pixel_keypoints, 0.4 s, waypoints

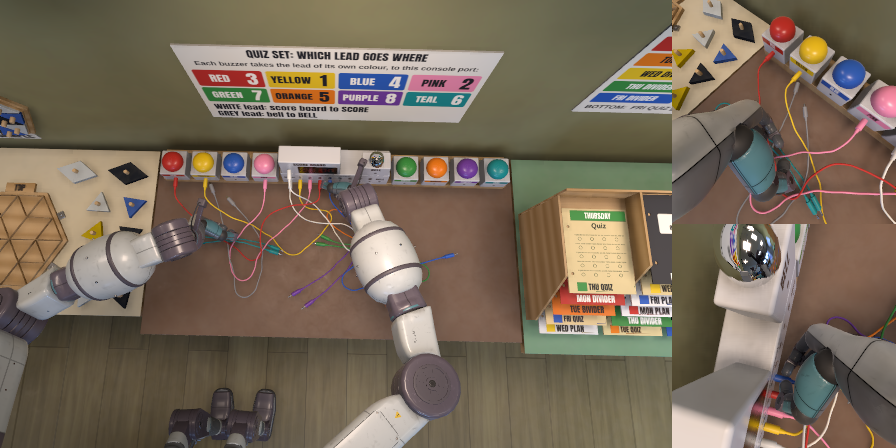R -21 -112 1236, -70 -30 65, 61 23 76, 1, tips 23 42 133, 27 70 137, 8 56 78. L -306 24 1174, 62 18 76, 71 28 -65, 10, tips 24 -36 133, 26 -80 135, 9 -54 93. Base. Camera 1236, 1 -22 -98

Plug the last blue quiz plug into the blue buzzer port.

R519495426487480438495483444t501494500i500510498m500499514 L357500500396512502392510497t500500500i500499500m500500500
